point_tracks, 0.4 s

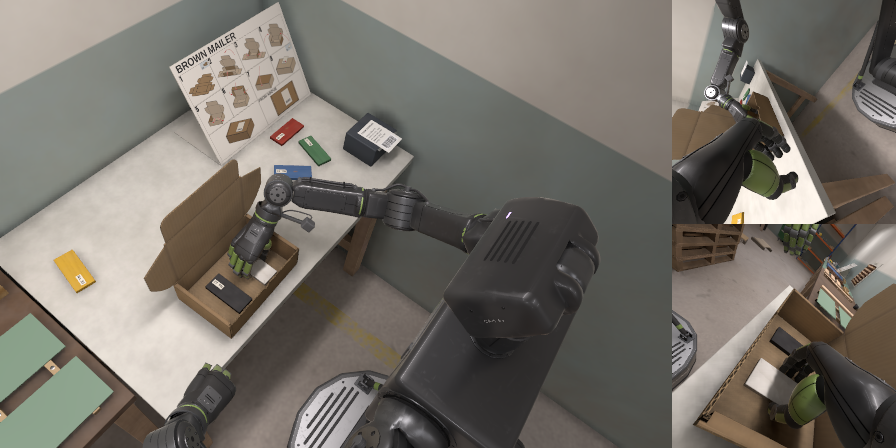R -205 105 1184, -14 56 82, -56 64 -53, 46, tips 15 15 124, 20 76 125, 4 76 125, -13 75 121, -27 73 109. L -246 341 914, -39 33 86, -59 63 -51, 30, tips 15 -24 124, 21 -69 125, 4 -69 126, -13 -70 122, -28 -72 109. Base. Camera 1883, 13 -54 -83
0: (253.8, 239.5, 1.086)
1: (262.4, 255.8, 1.202)
2: (245.3, 273.8, 1.167)
3: (0.015, 0.015, 0.124)
4: (0.020, 0.076, 0.125)
5: (0.004, 0.076, 0.125)
6: (-0.013, 0.075, 0.121)
7: (-0.027, 0.073, 0.109)
10: (219.6, 397.0, 0.811)
11: (199.2, 408.5, 0.901)
12: (217.8, 387.4, 0.927)
13: (0.015, -0.024, 0.124)
14: (0.021, -0.069, 0.125)
15: (0.004, -0.069, 0.126)
16: (-0.013, -0.070, 0.122)
17: (-0.028, -0.072, 0.109)
base: (0.000, 0.000, 0.000)

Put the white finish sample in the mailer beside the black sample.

0: (254.1, 239.6, 1.088)
1: (264.9, 253.7, 1.208)
2: (243.4, 276.4, 1.164)
3: (0.015, 0.006, 0.124)
4: (0.020, 0.084, 0.125)
5: (0.004, 0.085, 0.125)
6: (-0.013, 0.085, 0.121)
7: (-0.027, 0.087, 0.109)
10: (219.6, 396.8, 0.811)
11: (199.2, 408.3, 0.901)
12: (217.7, 387.4, 0.927)
14: (0.021, -0.070, 0.125)
16: (-0.013, -0.070, 0.121)
